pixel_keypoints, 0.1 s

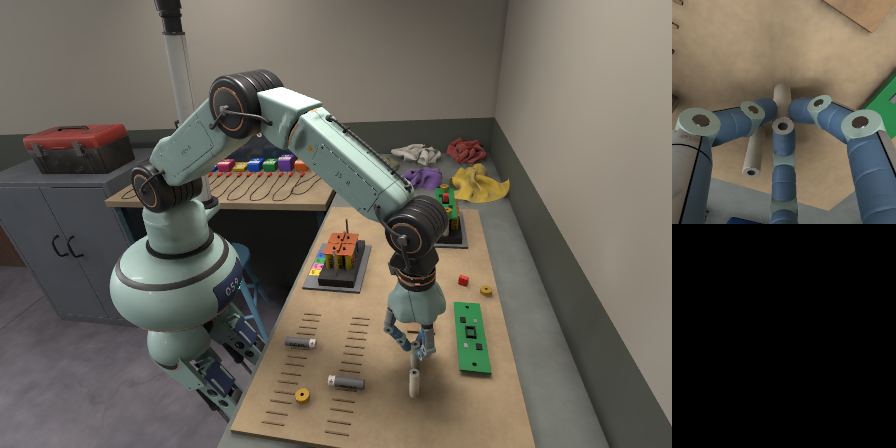R 145 220 675, 10 86 50, 97 4 -26, 11, tips 0 -14 146, 11 6 146, -12 7 146. Base. Camera 1455, -9 -86 -50

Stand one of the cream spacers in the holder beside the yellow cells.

R579603500572679498584680502t500507497i489494494m510494495
